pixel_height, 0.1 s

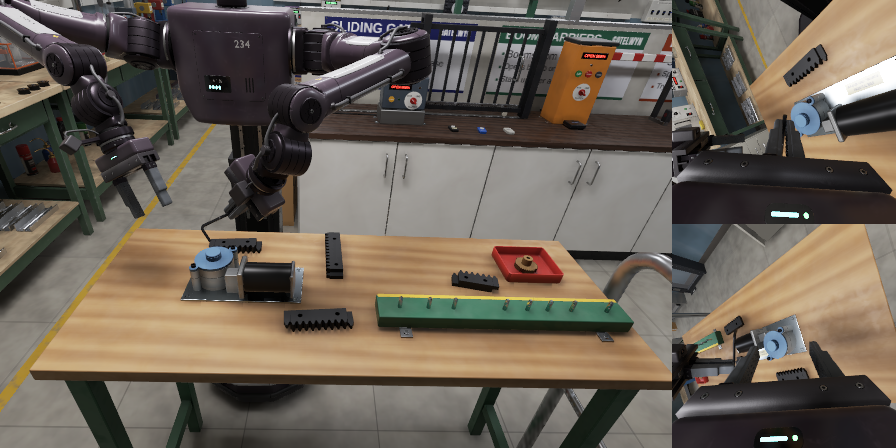R -347 401 667, 43 84 -32, -84 50 21, 72. L -189 409 675, -57 75 33, 60 66 -45, 5. Base. Camera 587, 2 54 84, 100 -5 0

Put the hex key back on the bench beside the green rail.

R128205179496492521538 L257214169487515496495 B500500500
